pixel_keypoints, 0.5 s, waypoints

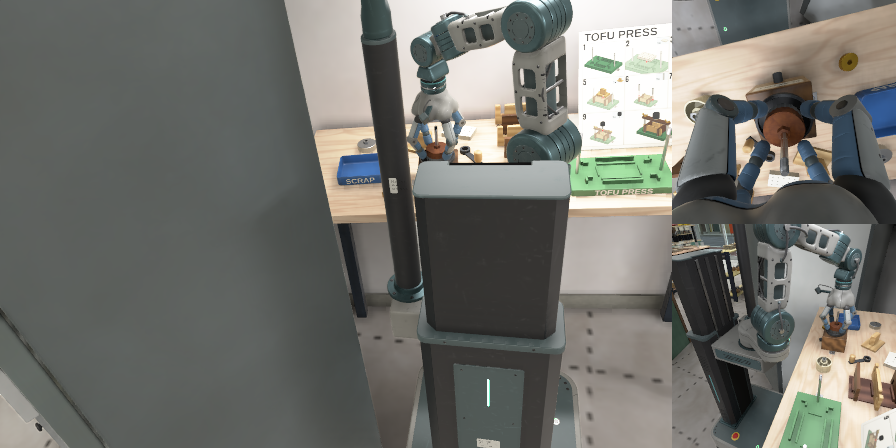R 256 -196 1444, 16 77 61, -40 -52 76, 64, tips 0 -42 157, 42 0 158, 0 42 158, -42 0 157. Base. Camera 891, -17 -77 -62

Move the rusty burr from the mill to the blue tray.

R597320499606391507594377492t500514497i480500495m500480495r518500496 B500500500
